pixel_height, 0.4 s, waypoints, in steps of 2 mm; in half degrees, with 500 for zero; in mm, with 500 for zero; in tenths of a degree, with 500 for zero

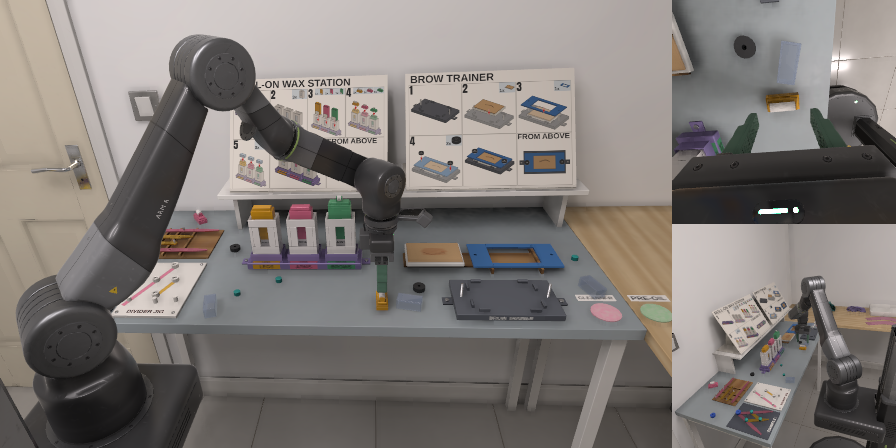R 70 581 823, 0 100 0, -7 0 -100, 66. Base. Camera 1504, -2 48 88, 100 5 0

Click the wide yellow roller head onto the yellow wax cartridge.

R381296433500499500500
